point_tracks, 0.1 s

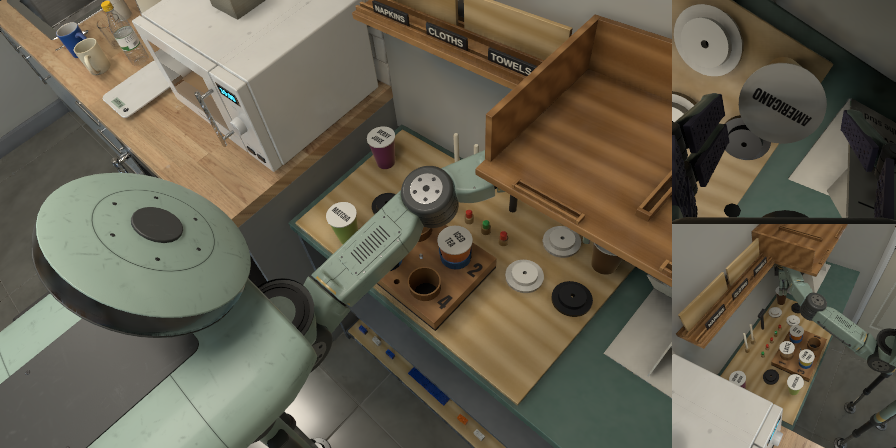R 564 24 1086, 20 58 79, 93 13 -34, 92. Base. Camera 1128, -21 -57 -79
0: (628.5, 198.3, 0.991)
1: (584.6, 231.0, 1.104)
2: (646.3, 238.7, 1.067)
base: (0.000, 0.000, 0.000)

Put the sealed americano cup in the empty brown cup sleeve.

0: (627.2, 199.3, 0.995)
1: (583.8, 231.5, 1.109)
2: (645.3, 239.1, 1.071)
